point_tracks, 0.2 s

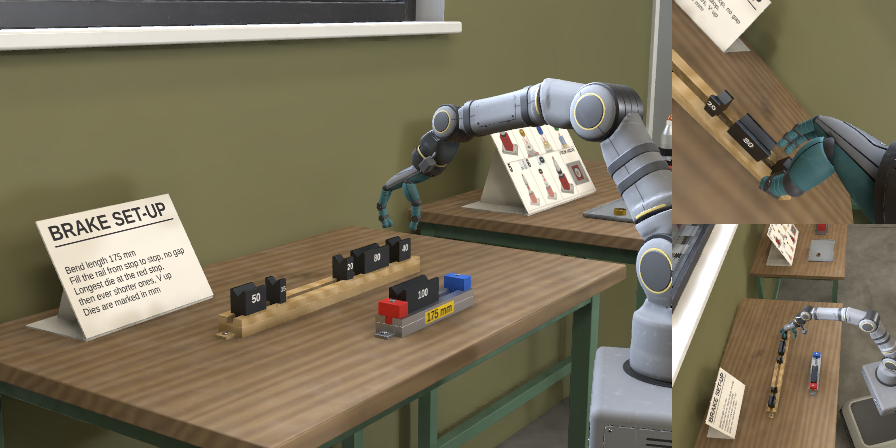R 118 -2 1908, 1 98 20, -81 -11 58, 44, tips 13 11 104, 18 68 106, 4 68 105. Base. Camera 1358, 0 -98 -20
0: (399.0, 157.3, 1.883)
1: (413.8, 223.9, 1.889)
2: (384.2, 220.0, 1.926)
3: (0.013, 0.011, 0.104)
4: (0.018, 0.068, 0.106)
5: (0.004, 0.068, 0.105)
base: (0.000, 0.000, 0.000)

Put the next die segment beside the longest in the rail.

0: (395.9, 157.3, 1.944)
1: (409.8, 221.8, 1.951)
2: (381.4, 217.8, 1.988)
3: (0.013, 0.010, 0.105)
